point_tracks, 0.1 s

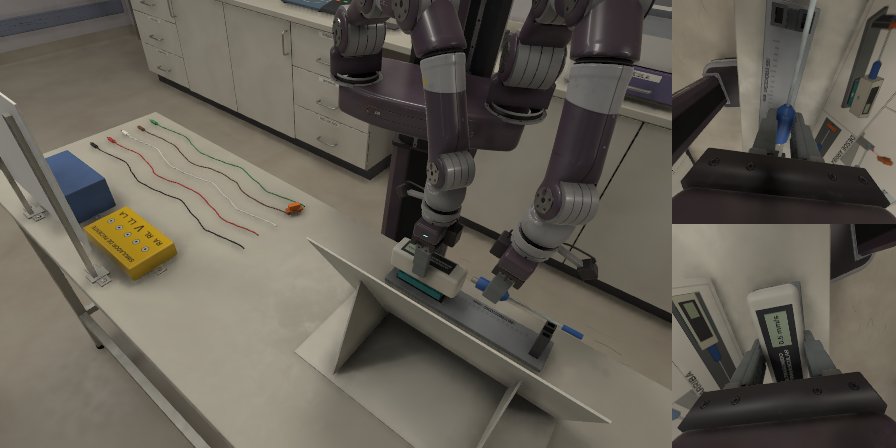R 186 77 832, -3 75 66, 62 -50 60, 52. L 290 118 738, -16 67 73, -64 49 -59, 22. Base. Camera 683, 3 -75 -66
0: (437.6, 215.8, 0.753)
1: (417.4, 270.5, 0.811)
2: (434.6, 250.9, 0.854)
10: (528.0, 246.5, 0.651)
11: (490.2, 295.2, 0.725)
12: (499.6, 281.4, 0.750)
base: (0.000, 0.000, 0.000)

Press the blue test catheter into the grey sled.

0: (437.8, 215.1, 0.752)
1: (418.9, 268.5, 0.813)
2: (433.7, 251.7, 0.850)
10: (523.7, 246.1, 0.668)
11: (489.5, 289.7, 0.749)
12: (493.9, 283.4, 0.761)
